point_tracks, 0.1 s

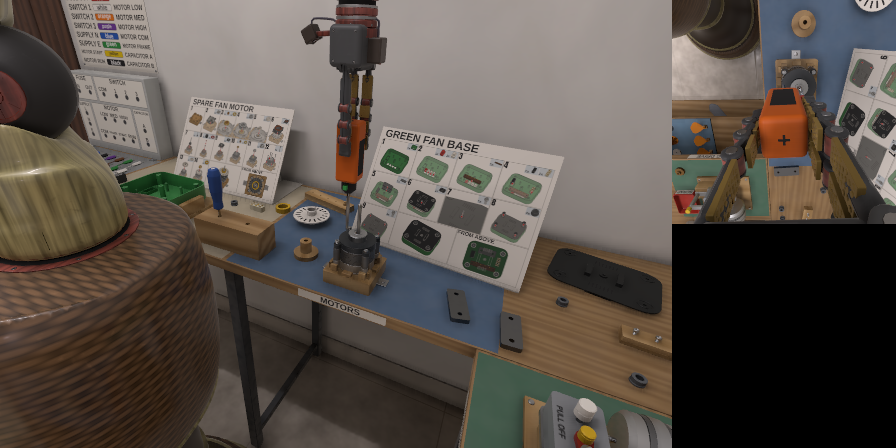R 27 -148 623, -2 88 48, 41 -43 81, 41. Base. Camera 484, 3 -88 -48
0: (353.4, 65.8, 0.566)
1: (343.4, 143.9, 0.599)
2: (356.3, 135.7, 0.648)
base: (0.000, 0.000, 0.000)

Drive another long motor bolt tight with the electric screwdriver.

0: (346.3, 67.4, 0.573)
1: (337.2, 143.6, 0.611)
2: (348.6, 136.7, 0.652)
